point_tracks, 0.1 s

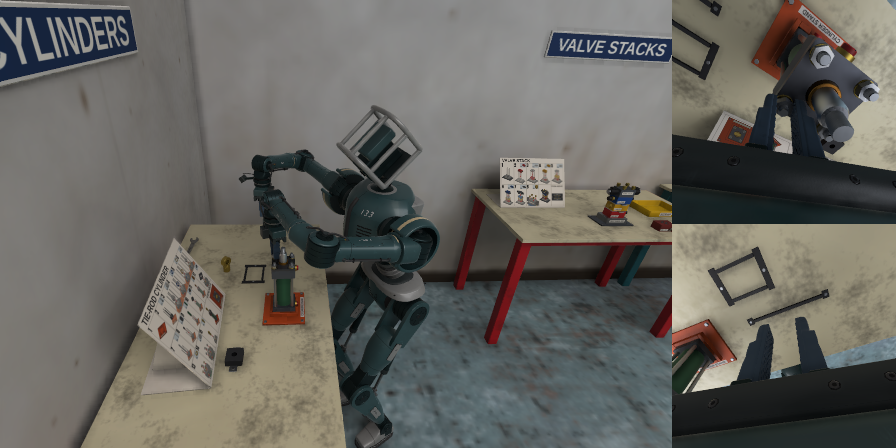R -298 -50 1547, -6 87 48, 5 -48 87, 25. L -213 104 1320, -4 88 48, 45 45 -77, 17. Base. Camera 967, 5 -87 -48
0: (261.4, 183.9, 1.489)
1: (261.1, 213.4, 1.527)
2: (263.5, 208.5, 1.566)
10: (273.0, 222.6, 1.262)
11: (276.0, 255.3, 1.306)
12: (272.6, 250.0, 1.334)
base: (0.000, 0.000, 0.000)

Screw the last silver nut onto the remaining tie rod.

0: (261.4, 183.9, 1.489)
1: (261.1, 213.4, 1.527)
2: (263.6, 208.4, 1.566)
10: (273.1, 222.5, 1.263)
11: (273.4, 255.3, 1.305)
12: (275.1, 249.9, 1.335)
